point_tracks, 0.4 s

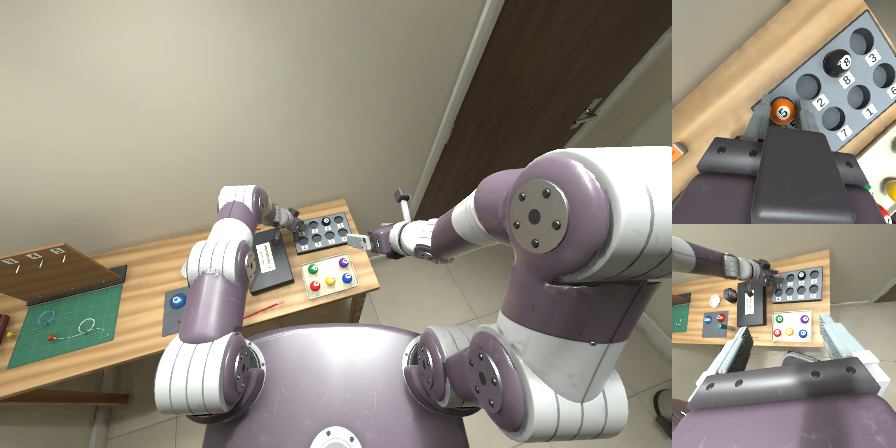R 82 26 657, -43 -2 90, 88 -24 42, 94. L -145 1 1063, 30 13 94, 82 47 -33, 37. Base. Camera 920, 0 -57 -82
0: (399.4, 236.5, 0.549)
1: (348.3, 239.5, 0.633)
2: (386.1, 227.7, 0.681)
10: (284.7, 218.7, 0.949)
11: (304.5, 226.5, 1.053)
12: (293.7, 219.8, 1.072)
base: (0.000, 0.000, 0.000)

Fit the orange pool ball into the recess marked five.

0: (399.4, 236.5, 0.549)
1: (348.3, 239.6, 0.633)
2: (386.2, 227.8, 0.680)
10: (285.0, 219.7, 0.955)
11: (306.1, 228.2, 1.056)
12: (292.4, 219.8, 1.080)
